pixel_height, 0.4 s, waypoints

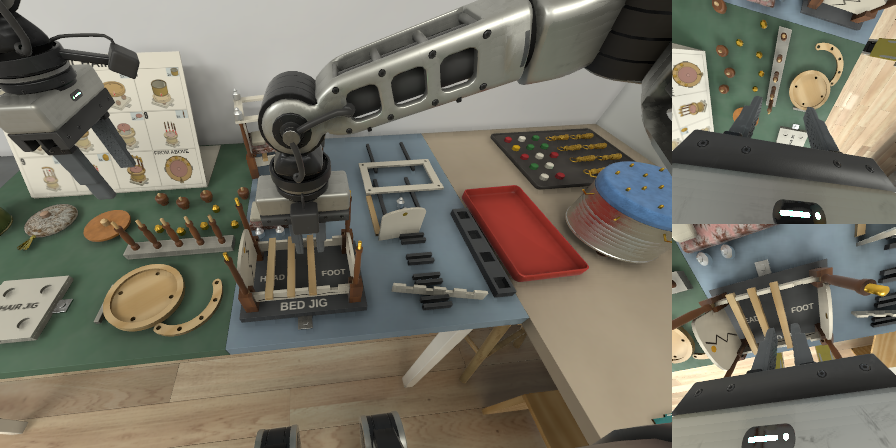R -41 334 253, 0 100 0, 99 0 10, 21. L -310 236 300, 0 100 0, 10 0 -99, 59. Base. Head -6 49. Camera 443, 0 75 66, 100 0 0

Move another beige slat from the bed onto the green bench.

R310258065500500500500 L113173207 B500500500
